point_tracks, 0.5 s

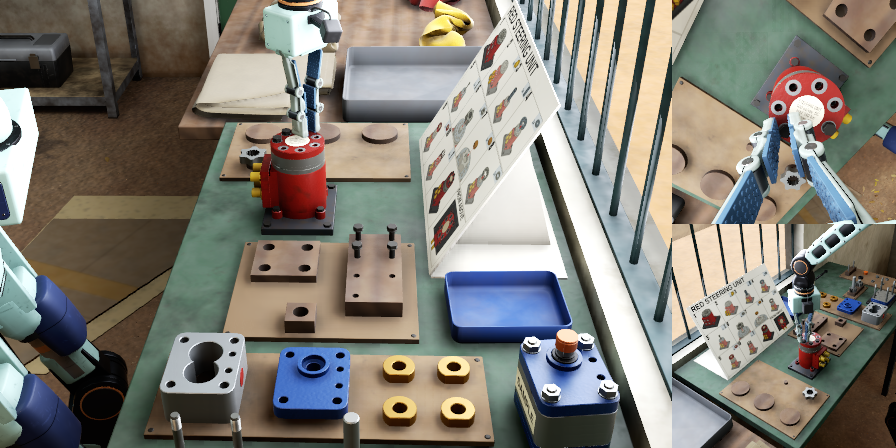R -46 -157 1299, 2 84 54, -67 41 -62, 13. Base. Camera 1527, -2 -85 -53
0: (301.3, 44.7, 1.234)
1: (311.9, 116.2, 1.309)
2: (297.1, 123.4, 1.289)
base: (0.000, 0.000, 0.000)

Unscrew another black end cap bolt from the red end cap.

0: (302.8, 42.2, 1.239)
1: (302.5, 113.8, 1.314)
2: (309.7, 120.6, 1.294)
